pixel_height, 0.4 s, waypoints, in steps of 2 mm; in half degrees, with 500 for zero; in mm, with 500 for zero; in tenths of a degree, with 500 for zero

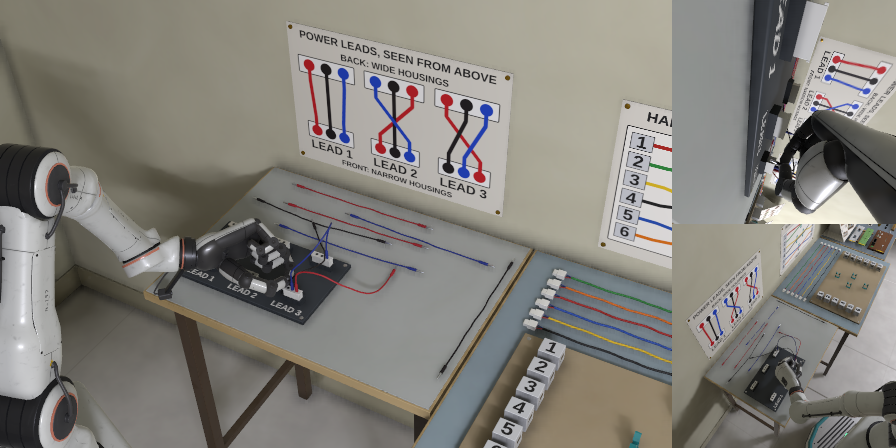R -159 1196 1262, 83 36 -43, 48 -6 88, 0, tips 22 58 155, 26 75 158, 9 63 89, -15 61 79, -31 59 72. Base. Camera 2030, -4 64 77, 100 6 0

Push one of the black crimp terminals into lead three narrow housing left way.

R290286413498500501500t507524485i505477484m500500500r501500499l501500500 B501500500
